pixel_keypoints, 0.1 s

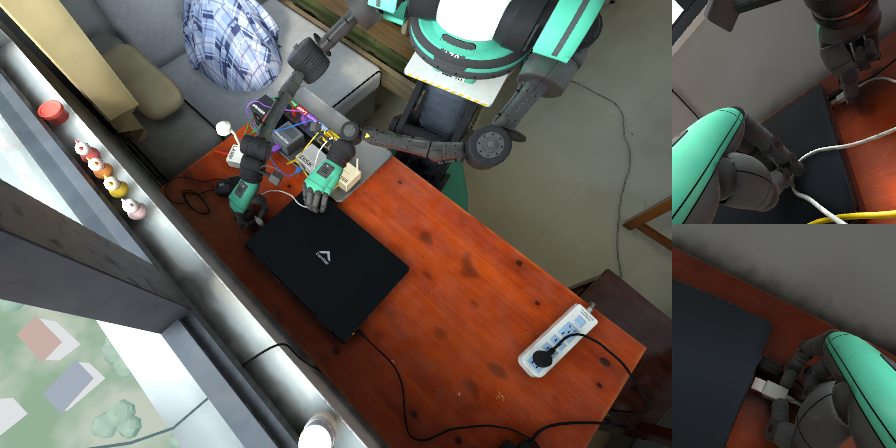R -226 -10 969, 21 55 81, -74 63 -23, 4, tips 19 33 107, 20 58 108, 7 45 62, -10 44 55, -22 42 51. L -72 -57 945, -22 69 69, 55 -49 67, 0, tips 14 -51 118, 26 -47 125, 3 -48 125, -12 -51 121, -28 -53 109. Base. Camera 878, -3 -41 -91

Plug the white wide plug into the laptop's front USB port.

R402455501422490500419495502t500512493i501486490m500500500r500500500l500500500 L482418506t495508502i501498501m500499500l500500500 B500500500
